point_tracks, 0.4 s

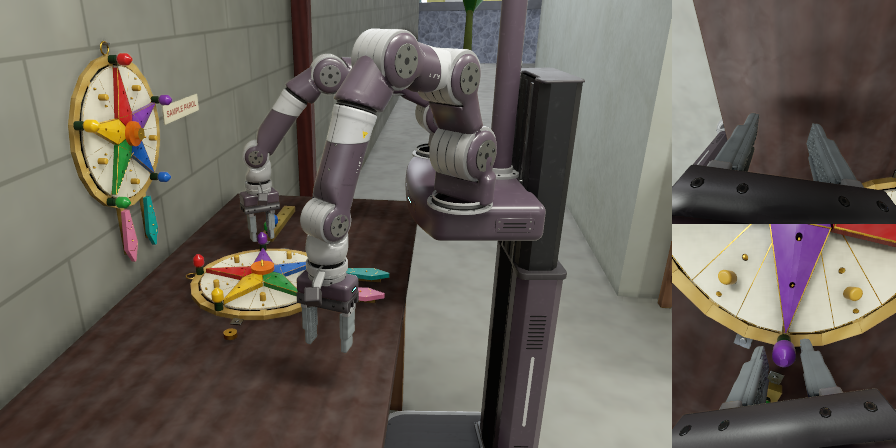R -201 28 1496, 2 93 38, -91 17 -38, 39. L -13 201 967, 2 93 37, -91 -14 39, 58. Base. Camera 642, -2 -93 -37
0: (258.0, 191.6, 1.451)
1: (271.3, 231.5, 1.507)
2: (250.6, 235.4, 1.485)
10: (326.2, 276.5, 0.922)
11: (308.0, 332.7, 0.982)
12: (348.1, 342.4, 0.952)
base: (0.000, 0.000, 0.000)

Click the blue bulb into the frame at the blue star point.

0: (262.5, 171.6, 1.504)
1: (275.8, 210.9, 1.560)
2: (254.6, 214.3, 1.539)
10: (326.8, 276.6, 0.922)
11: (308.3, 332.8, 0.982)
12: (348.5, 342.6, 0.952)
